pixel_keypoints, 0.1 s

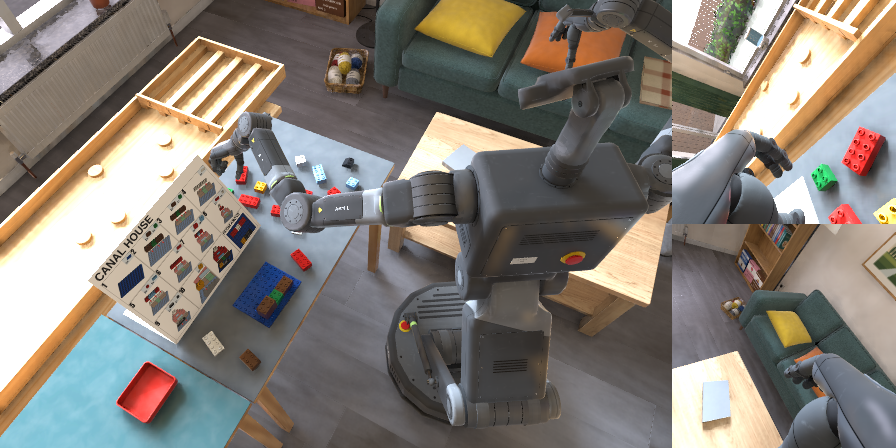R 577 -441 1172, 4 53 85, -5 -85 53, 96, tips 15 -12 123, 21 106 124, 4 106 125, -13 107 122, -28 104 102. L -325 -156 1399, -8 76 64, 93 29 -24, 43, tips 15 -18 124, 24 -76 125, 7 -76 125, -10 -40 66, -21 -39 60. Base. Camera 1207, -4 -53 -85

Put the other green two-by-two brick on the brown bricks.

R742177500730264500716221500 L385384529397439526377429527t500500500m500500500r500500499l500500500 B500500500
